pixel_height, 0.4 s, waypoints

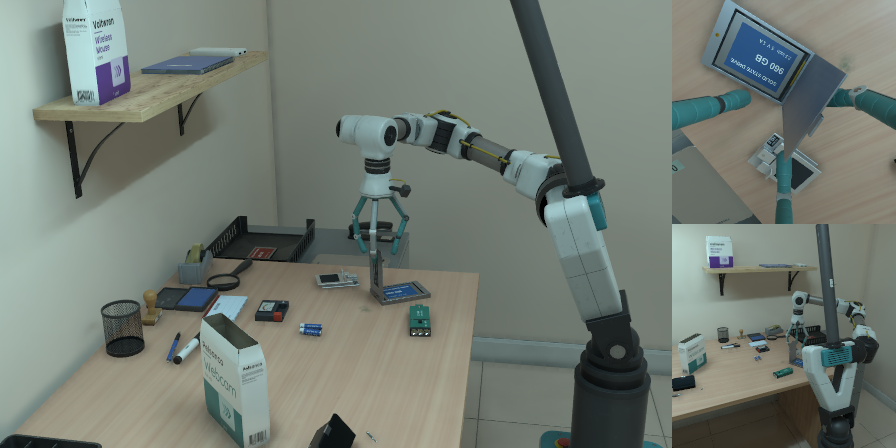R 80 714 1807, -1 100 0, -95 -1 -32, 67, tips 0 -40 199, 35 20 199, -35 20 199. Base. Camera 825, -1 33 94, 100 3 0

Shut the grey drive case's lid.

R409271048500500499501t500500500i500500500m500500500 B500500500
